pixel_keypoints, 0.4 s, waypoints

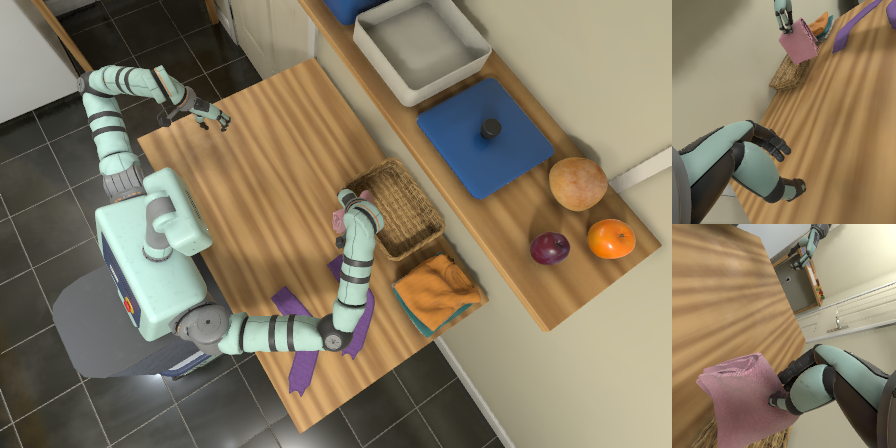R 43 -48 1097, 23 17 96, -50 -82 27, 5, tips 11 29 105, 18 46 106, 2 47 106. L -353 -281 1180, -7 31 95, -100 1 -8, 34, tips 12 -16 104, 18 -63 105, 3 -63 105. Base. Camera 1221, 8 -31 -95

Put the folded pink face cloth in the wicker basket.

R555449550560469546558462544t506532484i498478489m502487493 L369318501368355501390355501t500500500i500501500m500500500
